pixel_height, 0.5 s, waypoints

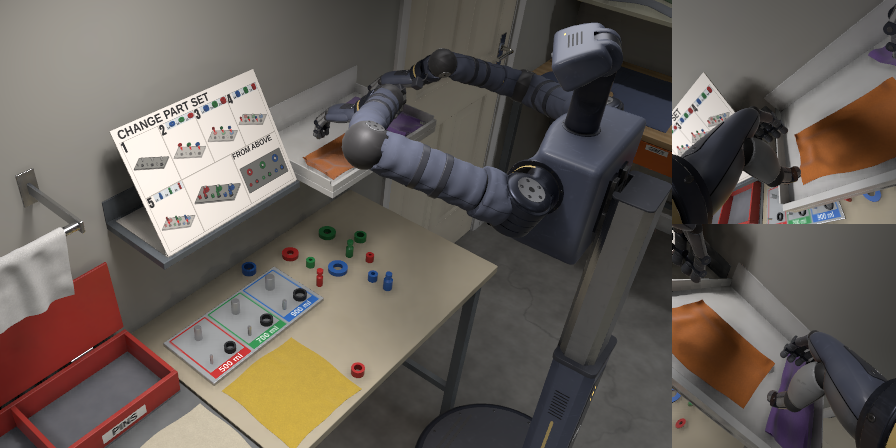R 172 949 1739, -20 97 11, -86 -23 46, 57, tips 15 11 124, 21 83 125, 4 83 125, -12 83 122, -28 85 110. L 41 951 1569, -20 97 11, 80 22 -56, 57, tips 15 -11 125, 21 -83 126, 4 -83 125, -13 -83 122, -28 -85 110. Base. Camera 1431, 3 62 79, 100 -4 0

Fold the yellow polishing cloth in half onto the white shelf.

R401107488513480522500t500500500i500500500m500500500r500500500l500500500 L375144487513483523500t500499500i500500500m500501500r500500500l500500500 B500500500
